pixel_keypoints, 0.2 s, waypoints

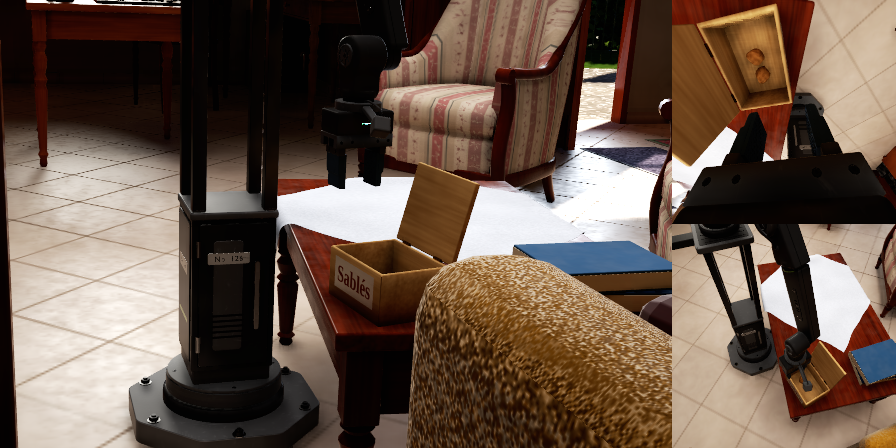R 28 -70 1454, -4 97 26, -88 8 -46, 50. Camera 513, 5 -96 -26

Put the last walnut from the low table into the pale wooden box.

R518307497534423498494428498
